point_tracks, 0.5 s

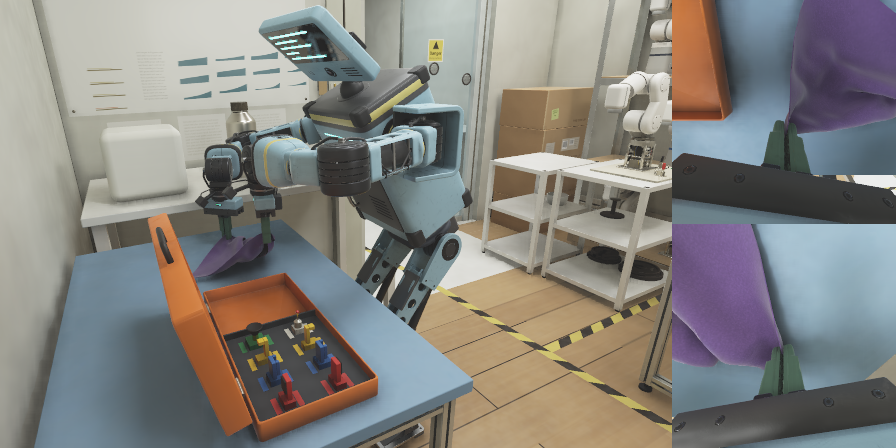R -341 35 1292, 2 94 34, -97 -7 24, 2. L -181 36 1078, 2 94 34, -24 -32 92, 3. Base. Camera 1293, -3 -94 -34
0: (221.4, 197.2, 1.251)
1: (229.0, 234.4, 1.289)
2: (222.6, 233.9, 1.295)
10: (261.9, 192.1, 1.037)
11: (265.2, 235.2, 1.088)
12: (266.0, 238.3, 1.067)
base: (0.000, 0.000, 0.000)

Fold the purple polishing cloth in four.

0: (227.8, 195.8, 1.261)
1: (235.9, 232.4, 1.302)
2: (227.8, 232.7, 1.301)
10: (287.6, 209.7, 1.101)
11: (289.7, 249.4, 1.153)
12: (291.0, 253.0, 1.129)
